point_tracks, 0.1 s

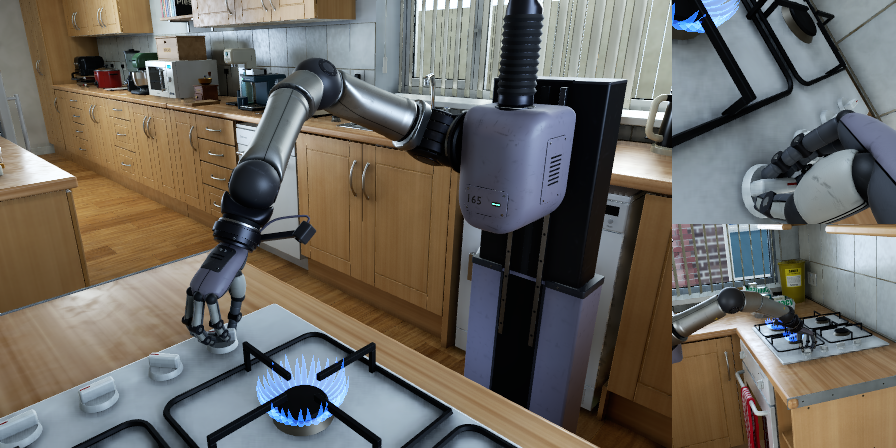R -147 144 662, 3 94 34, -52 30 -80, 12, tips 9 23 104, 17 42 104, 3 55 105, -11 55 102. Camera 1306, -2 -94 -34
0: (214.1, 248.2, 0.621)
1: (232.3, 326.2, 0.675)
2: (215.3, 337.8, 0.650)
3: (0.009, 0.023, 0.104)
4: (0.017, 0.042, 0.104)
5: (0.003, 0.055, 0.105)
6: (-0.011, 0.055, 0.102)

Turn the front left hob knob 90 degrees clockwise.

0: (213.4, 248.7, 0.620)
1: (230.0, 330.4, 0.666)
2: (215.3, 335.4, 0.655)
3: (0.017, 0.043, 0.097)
4: (0.017, 0.035, 0.101)
5: (0.003, 0.048, 0.103)
6: (-0.010, 0.050, 0.100)
